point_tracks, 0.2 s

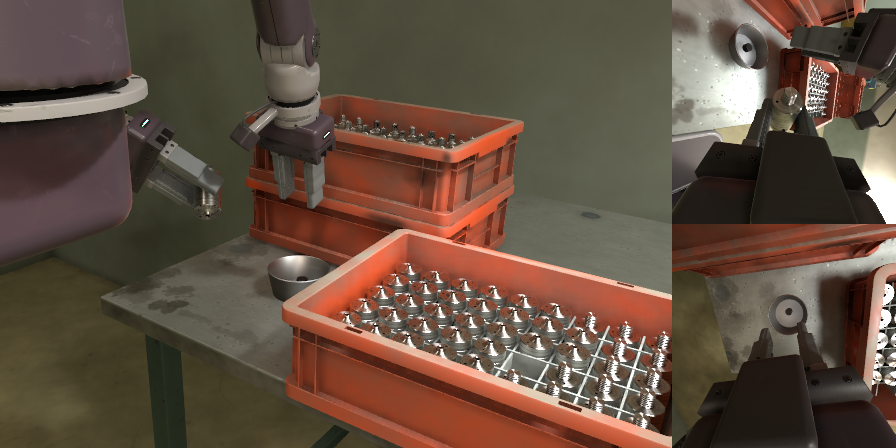R -51 -46 888, 3 78 63, 86 30 -41, 37. L -173 -41 823, 82 54 21, 52 -53 -67, 35. Camera 446, 3 -93 -36
0: (293.6, 116.6, 0.813)
1: (282.9, 185.7, 0.899)
2: (316.5, 196.7, 0.876)
10: (123.7, 140.8, 0.798)
11: (212.4, 179.7, 0.804)
12: (196.7, 203.3, 0.841)

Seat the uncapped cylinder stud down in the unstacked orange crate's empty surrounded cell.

0: (293.6, 84.6, 0.793)
1: (278.8, 160.3, 0.877)
2: (316.8, 172.6, 0.848)
10: (125.9, 135.7, 0.805)
11: (212.7, 172.6, 0.806)
12: (198.6, 198.2, 0.827)
